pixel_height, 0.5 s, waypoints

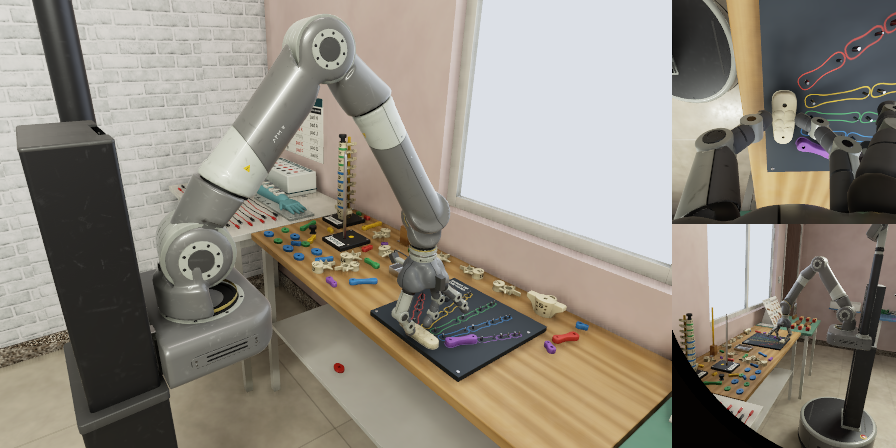R 198 592 856, 3 100 2, 84 -4 54, 30, tips 0 -28 176, 30 120 160, 0 25 178, -30 120 160. Base. Camera 644, 0 37 93, 100 0 0

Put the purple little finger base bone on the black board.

R381297058500511499493t500503499i500502498m500495498r500502498
